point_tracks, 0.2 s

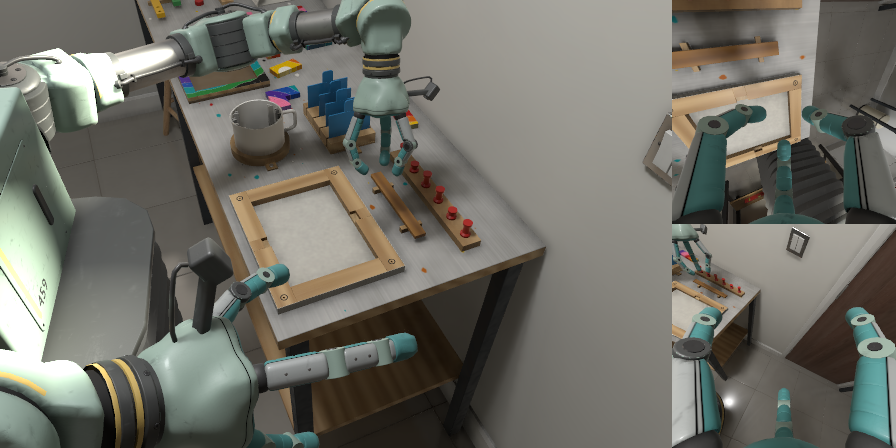R -12 105 447, 72 -3 70, 50 73 -47, 142, tips 0 -82 147, 71 41 147, -71 41 147. L 78 -103 957, 4 91 42, 74 26 -62, 47, tips 0 32 147, 27 -16 146, -27 -16 146. Base. Camera 790, 1 -70 -72
0: (184.5, 390.4, 0.363)
1: (275.1, 275.7, 0.486)
2: (374.1, 447.5, 0.409)
3: (0.000, -0.082, 0.147)
4: (0.071, 0.041, 0.147)
5: (-0.071, 0.041, 0.147)
10: (380.4, 92.3, 0.907)
11: (396.5, 166.8, 0.936)
12: (365.4, 159.2, 0.978)
13: (0.000, 0.032, 0.147)
14: (0.027, -0.016, 0.146)
15: (-0.027, -0.016, 0.146)
base: (0.000, 0.000, 0.000)

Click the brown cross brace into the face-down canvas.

0: (184.2, 390.4, 0.363)
1: (274.9, 275.8, 0.486)
2: (373.8, 447.6, 0.409)
10: (385.3, 95.4, 0.916)
11: (402.6, 166.5, 0.959)
12: (367.5, 160.1, 0.990)
14: (0.028, -0.016, 0.147)
15: (-0.028, -0.016, 0.147)
